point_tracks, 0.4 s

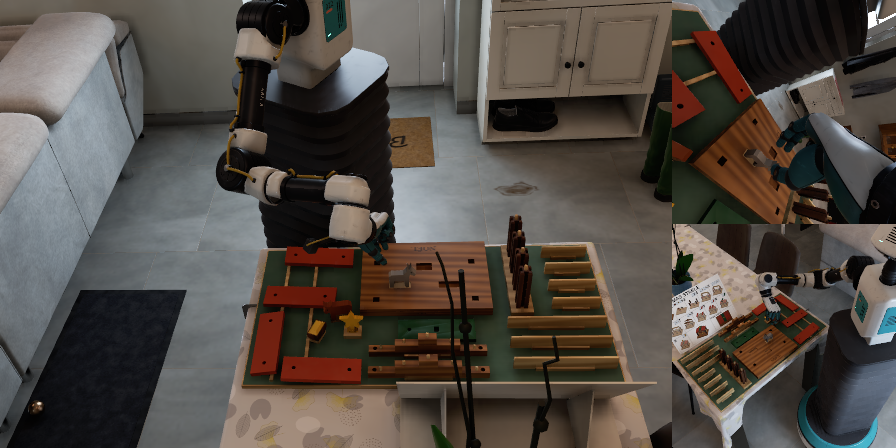R 101 65 1568, 48 65 60, -4 -66 75, 27, tips 15 26 124, 24 67 125, 6 68 125, -10 41 66, -22 39 60. Base. Camera 1254, -9 -75 -66
0: (355.6, 217.0, 1.497)
1: (381.4, 259.5, 1.551)
2: (379.5, 244.9, 1.586)
3: (0.015, 0.026, 0.124)
4: (0.024, 0.067, 0.125)
5: (0.006, 0.068, 0.125)
6: (-0.010, 0.041, 0.066)
7: (-0.022, 0.039, 0.060)
base: (0.000, 0.000, 0.000)

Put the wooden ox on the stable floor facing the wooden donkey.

0: (310.1, 244.1, 1.483)
1: (342.7, 283.5, 1.535)
2: (340.1, 267.3, 1.573)
3: (0.015, 0.024, 0.124)
4: (0.024, 0.070, 0.125)
5: (0.006, 0.069, 0.125)
